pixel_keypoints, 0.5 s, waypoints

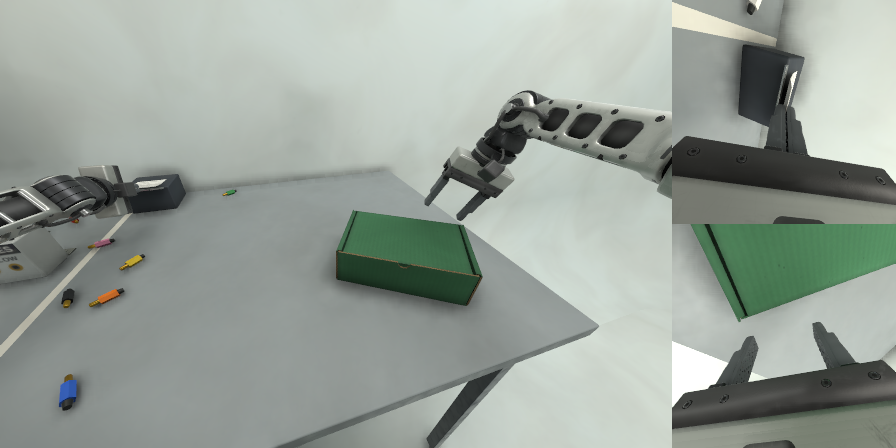R 249 -38 508, -30 67 68, -91 -42 0, 70. L -538 -94 593, -27 -22 94, -9 -96 -25, 0. Base. Head 18 34. Camera 348, 0 -83 -55

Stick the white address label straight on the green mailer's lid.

R647406502 L222432292269426336270435334 B500500500
